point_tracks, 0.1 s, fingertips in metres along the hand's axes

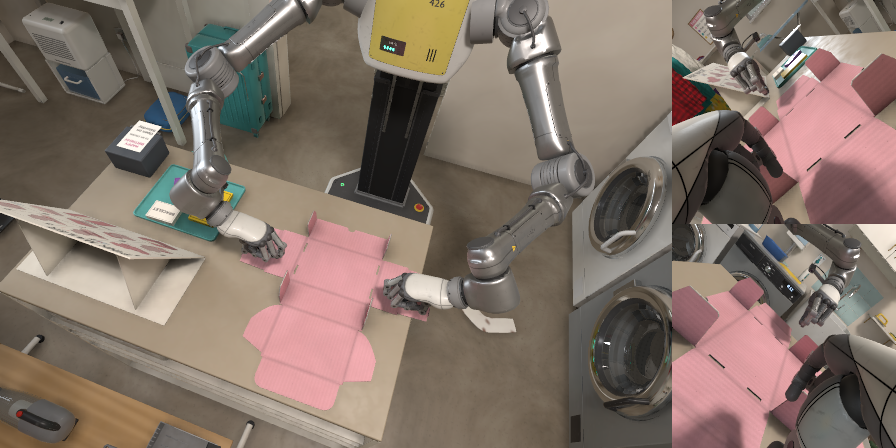R -173 77 937, 14 70 70, 94 12 -31, 26, tips 15 21 122, 17 80 123, 7 47 80, -11 43 71. L 152 184 894, -32 56 76, 90 43 6, 27, tips 15 -21 122, 17 -80 123, 7 -47 81, -11 -43 71. Base. Camera 896, 5 -55 -84
0: (250.8, 219.8, 0.854)
1: (257.0, 252.8, 0.945)
2: (273.6, 255.5, 0.930)
3 thumb: (0.015, 0.021, 0.122)
4 index: (0.017, 0.080, 0.123)
5 middle: (0.007, 0.047, 0.080)
6 ring: (-0.011, 0.043, 0.071)
10: (424.7, 278.1, 0.803)
11: (408.2, 305.2, 0.896)
12: (390.5, 296.9, 0.893)
13 thumb: (0.015, -0.021, 0.122)
14 index: (0.017, -0.080, 0.123)
15 middle: (0.007, -0.047, 0.081)
16 ring: (-0.011, -0.043, 0.071)
base: (0.000, 0.000, 0.000)

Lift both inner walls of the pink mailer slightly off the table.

0: (242.0, 209.7, 0.890)
1: (248.7, 242.2, 0.982)
2: (264.6, 244.6, 0.967)
3 thumb: (0.014, 0.021, 0.122)
10: (443.8, 272.9, 0.829)
11: (425.7, 299.5, 0.922)
12: (408.6, 291.4, 0.919)
13 thumb: (0.014, -0.020, 0.122)
14 index: (0.017, -0.081, 0.123)
15 middle: (0.006, -0.048, 0.081)
